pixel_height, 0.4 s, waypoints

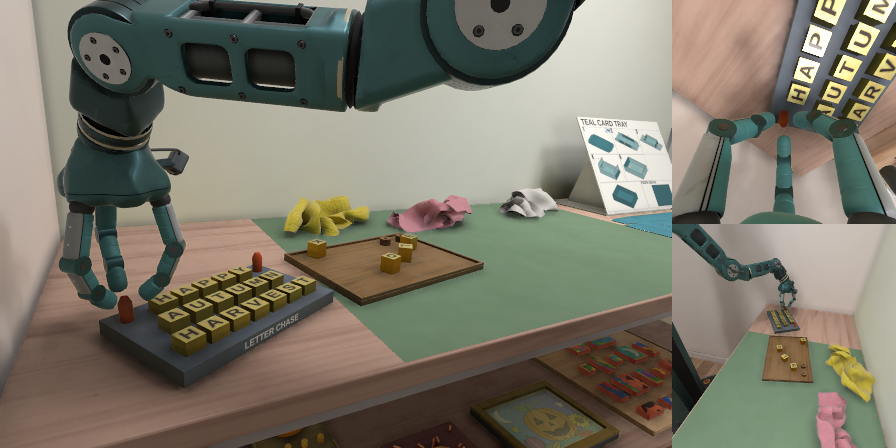R -210 190 405, 0 100 0, 67 0 -75, 26, tips 0 -21 152, 19 11 152, -18 11 152. Camera 248, 1 26 96, 100 -6 0

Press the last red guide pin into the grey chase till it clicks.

R125299043500500500499t500500500i500500500m500500500
